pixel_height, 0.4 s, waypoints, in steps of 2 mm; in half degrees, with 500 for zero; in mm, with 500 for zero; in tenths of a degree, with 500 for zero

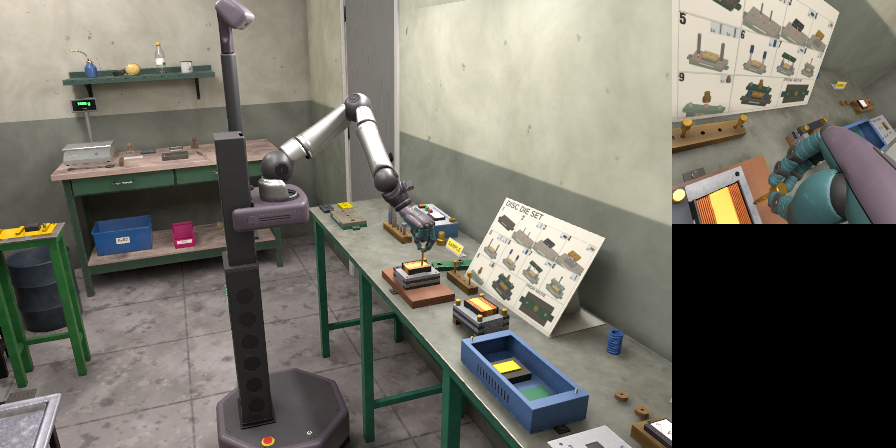R 248 615 1523, 3 100 -2, 82 -4 -57, 4, tips 15 37 124, 24 54 126, 5 57 125, -10 43 56, -22 42 51. Base. Camera 1625, -1 33 94, 100 4 0

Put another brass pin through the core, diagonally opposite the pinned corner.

R407252499500517500496t501515495i498493497m500492497r500500500l500500500
